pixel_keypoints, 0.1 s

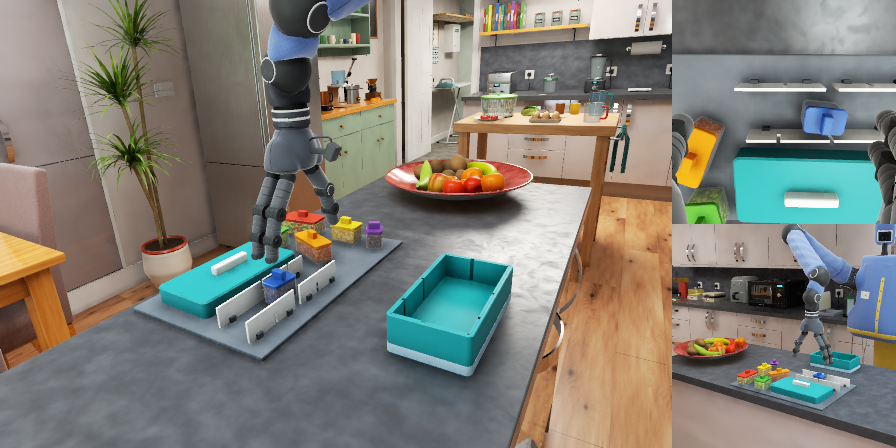R -60 11 761, 6 94 34, -58 31 -75, 152, tips 0 -91 176, 15 90 178, -15 90 178. Base. Camera 387, -6 -94 -34

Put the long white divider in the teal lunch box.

R458405498493487491430532505t500511500i500489500m500489500 B500500500
